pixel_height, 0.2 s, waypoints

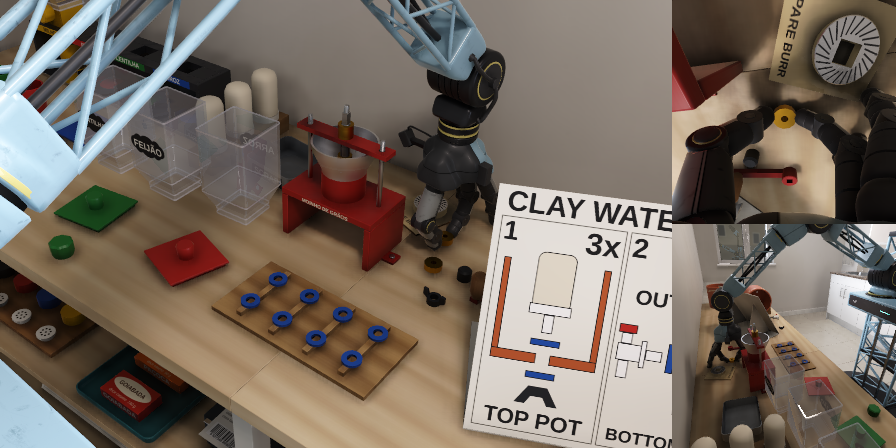R 192 704 941, 0 100 -1, 72 0 69, 23, tips 0 -23 175, 30 94 177, 0 22 177, -30 98 175. Camera 728, 1 59 80, 100 -2 0

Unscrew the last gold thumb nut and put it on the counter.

R442230024500500500487t500499500i500500500m500501500r500501499
